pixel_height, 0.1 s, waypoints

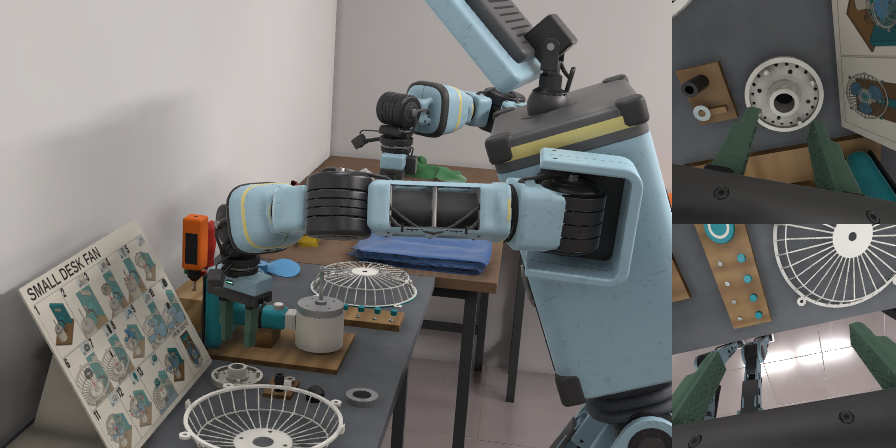R 143 501 2028, 0 100 0, 19 0 98, 110. L -142 650 1631, 0 100 0, -81 0 59, 44. Base. Camera 734, 1 26 97, 100 -5 0

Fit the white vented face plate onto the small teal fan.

R391206233 L237354048500500500500 B499500500
